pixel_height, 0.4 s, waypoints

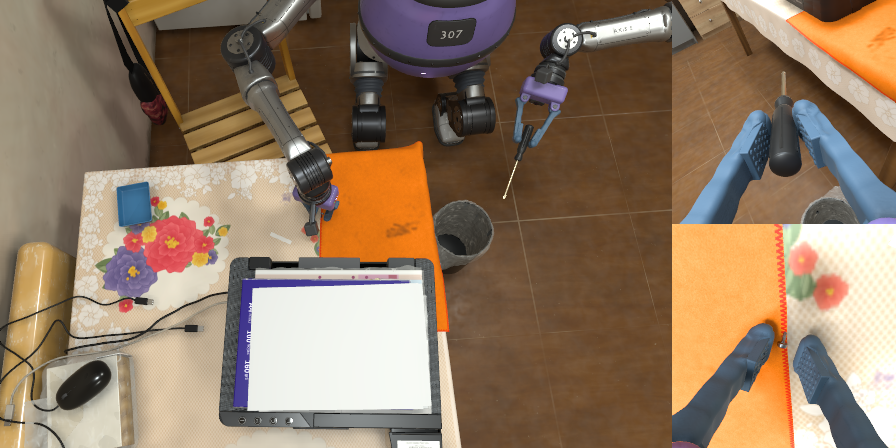R -56 1117 412, 5 100 -2, -94 6 33, 18. L 384 1017 536, -33 37 -87, -93 0 36, 15. Camera 1142, -2 95 32, 100 2 0

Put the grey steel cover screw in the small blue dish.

R320212015500497500496 L525138125500500500485
